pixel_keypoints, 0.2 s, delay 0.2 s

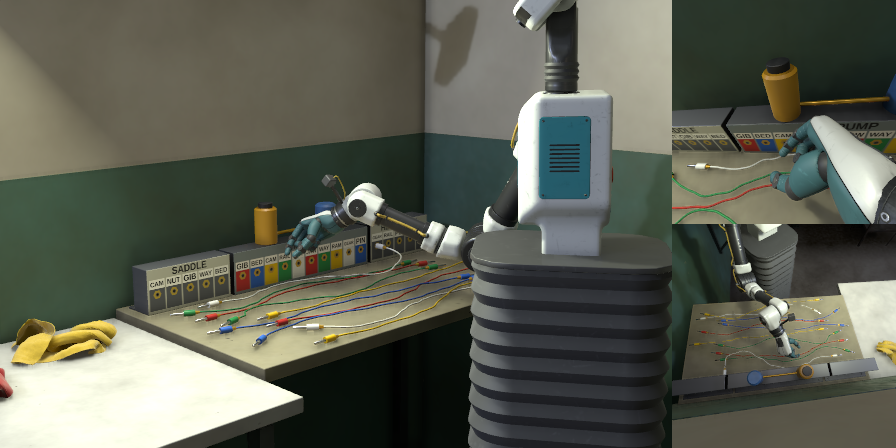R -106 69 2298, -58 78 -23, -52 -14 84, 12, tips 15 28 124, 15 66 125, 6 43 74, -10 40 66, -21 39 60. Base. Camera 1442, -1 -98 -20

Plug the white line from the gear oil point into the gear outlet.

R483485499457543499451540499t500500500i500500500m500500500r500500500l500500500 B545572567
